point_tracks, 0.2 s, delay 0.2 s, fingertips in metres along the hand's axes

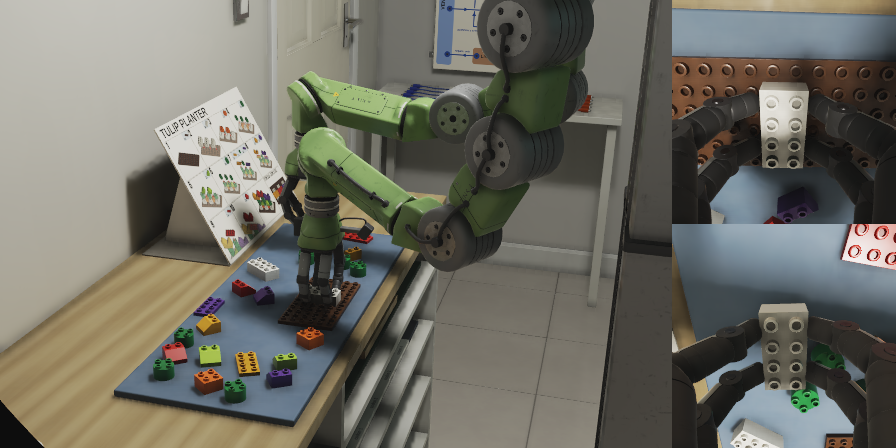R -55 -12 1935, -2 94 34, 97 11 -24, 25, tips 18 -20 145, 18 21 146, -18 21 146, -18 -20 146. L -25 120 1681, -1 94 35, -28 33 -90, 32, tips 19 23 146, 18 -24 146, -18 -24 146, -18 23 146. Base. Camera 724, 1 -94 -34
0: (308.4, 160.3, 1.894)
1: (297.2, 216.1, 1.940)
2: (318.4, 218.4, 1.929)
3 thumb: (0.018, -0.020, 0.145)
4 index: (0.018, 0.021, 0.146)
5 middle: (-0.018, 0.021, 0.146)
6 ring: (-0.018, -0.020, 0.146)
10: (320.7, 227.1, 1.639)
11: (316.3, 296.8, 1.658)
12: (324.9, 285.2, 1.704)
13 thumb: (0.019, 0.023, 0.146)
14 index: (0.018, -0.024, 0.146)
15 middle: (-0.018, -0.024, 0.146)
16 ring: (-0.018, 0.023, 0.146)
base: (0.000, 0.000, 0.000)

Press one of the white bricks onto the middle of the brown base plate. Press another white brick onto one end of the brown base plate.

0: (314.0, 167.2, 1.834)
1: (305.9, 226.2, 1.873)
2: (321.1, 225.5, 1.878)
3 thumb: (0.018, 0.008, 0.132)
4 index: (0.018, -0.020, 0.123)
5 middle: (-0.018, -0.020, 0.123)
6 ring: (-0.018, 0.020, 0.124)
10: (312.6, 214.6, 1.598)
11: (303.8, 286.8, 1.614)
12: (316.9, 273.5, 1.668)
13 thumb: (0.019, 0.028, 0.147)
14 index: (0.018, -0.029, 0.147)
15 middle: (-0.018, -0.029, 0.147)
16 ring: (-0.018, 0.029, 0.147)
